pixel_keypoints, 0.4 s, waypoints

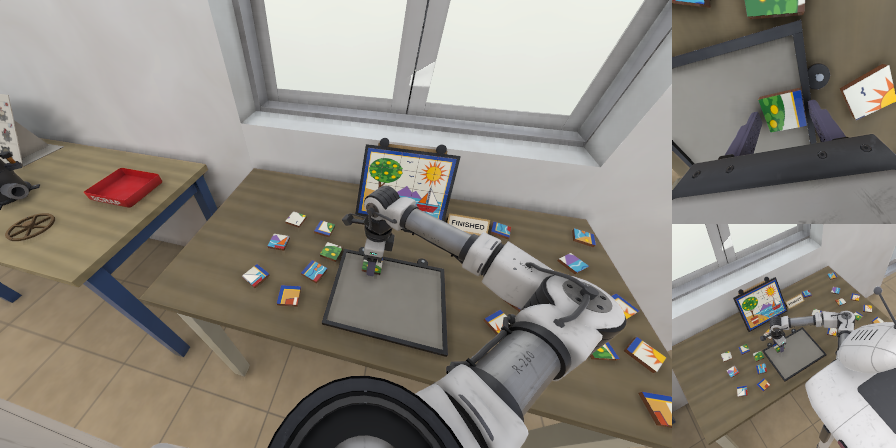R 107 109 746, 0 70 71, 25 -69 68, 66. Base. Camera 633, 0 -70 -71

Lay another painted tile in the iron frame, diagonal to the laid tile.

R539506485 B500500500
